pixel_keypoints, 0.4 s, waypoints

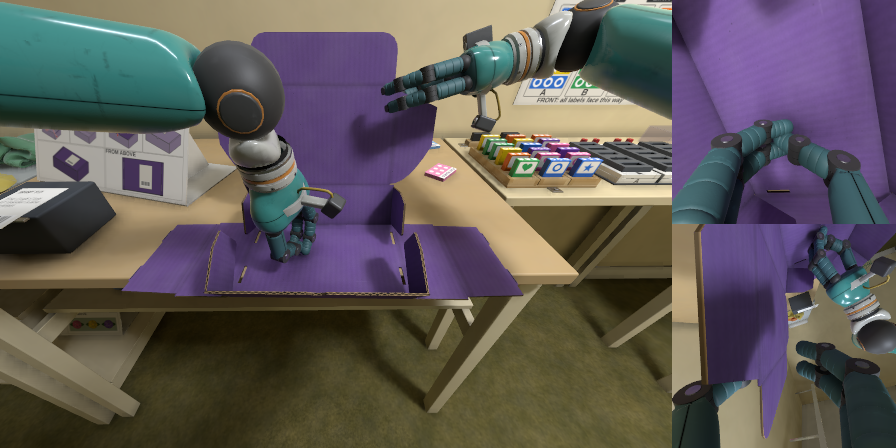R 85 -186 360, -95 21 23, -13 39 -91, 34, tips 0 -32 145, 12 20 146, -12 20 146. L -59 37 387, 9 62 78, -37 75 -55, 0, tips 0 -1 139, 12 1 141, -12 0 142. Base. Head 0 38. Camera 1042, 0 -79 -62

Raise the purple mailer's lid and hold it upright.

R649173309555282342557284429t500534487i500479492m500479492 L442468520458554512464539512t500510504i500492505m500493504
